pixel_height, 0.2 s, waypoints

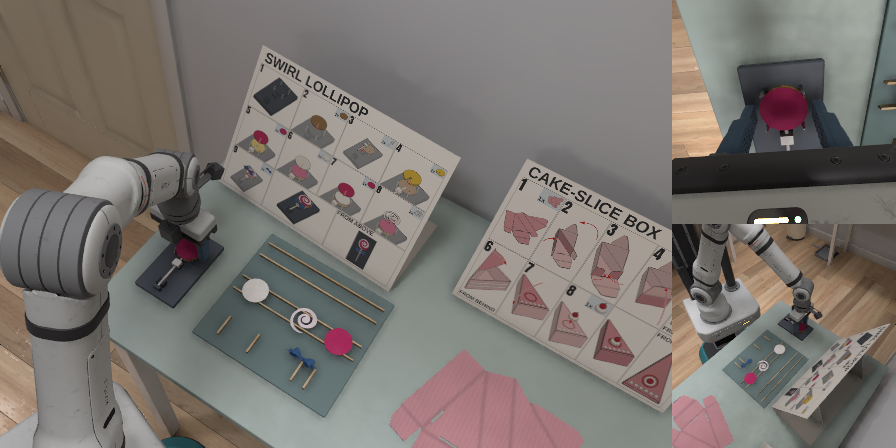R -185 1021 596, 0 100 0, 85 0 -52, 58. Camera 1053, 7 84 54, 100 -9 0

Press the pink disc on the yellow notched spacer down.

R188243036
